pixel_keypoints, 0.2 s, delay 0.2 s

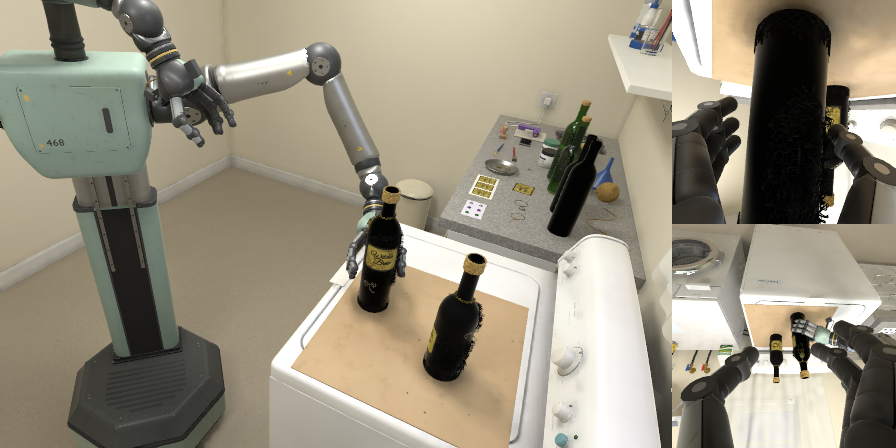R -264 -189 883, 43 83 35, 30 -49 82, 54, tips 0 -36 145, 23 58 147, 0 36 147, -23 58 147. L 97 108 1006, -1 88 -48, 100 6 8, 95, tips 0 57 145, 23 -55 147, 0 -55 147, -23 -55 147. Camera 731, 8 -84 -54

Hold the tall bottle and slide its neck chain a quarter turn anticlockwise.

R340280500361372497382353503t500500500i500500500m500500500r500500500 L538500500559568499520565500t500487501i500511500m500511500r500511500
